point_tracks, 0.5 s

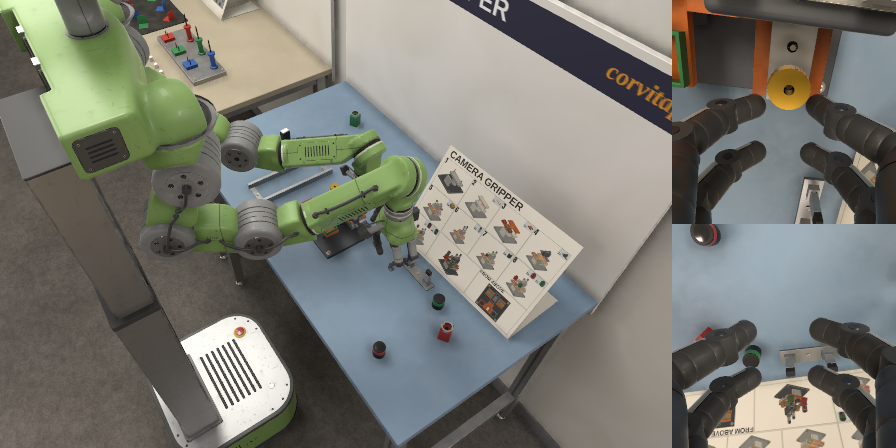R 130 72 1182, 1 65 76, -46 -68 58, 34, tips 18 -25 147, 18 25 147, -18 25 147, -18 -24 146. L 75 -18 1412, 1 64 77, 78 -48 39, 25, tips 19 21 147, 18 -20 147, -18 -20 147, -18 20 147. Base. Camera 1174, -1 -64 -77
0: (395.8, 220.2, 1.090)
1: (397.8, 262.5, 1.166)
2: (385.7, 245.9, 1.197)
3: (0.018, -0.025, 0.147)
4: (0.018, 0.025, 0.147)
5: (-0.018, 0.025, 0.147)
6: (-0.018, -0.024, 0.146)
10: (363.8, 186.0, 1.320)
11: (368.4, 212.4, 1.421)
12: (355.8, 220.3, 1.404)
13: (0.019, 0.021, 0.147)
14: (0.018, -0.020, 0.147)
15: (-0.018, -0.020, 0.147)
16: (-0.018, 0.020, 0.147)
base: (0.000, 0.000, 0.000)

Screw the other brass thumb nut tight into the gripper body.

0: (395.2, 220.5, 1.089)
1: (397.4, 262.8, 1.165)
2: (385.2, 246.1, 1.196)
3: (0.017, -0.026, 0.147)
5: (-0.018, 0.025, 0.146)
10: (361.7, 180.1, 1.332)
11: (364.7, 205.8, 1.436)
12: (356.3, 215.7, 1.412)
13: (0.018, 0.019, 0.146)
14: (0.018, -0.019, 0.146)
16: (-0.018, 0.020, 0.146)
base: (0.000, -0.001, -0.001)
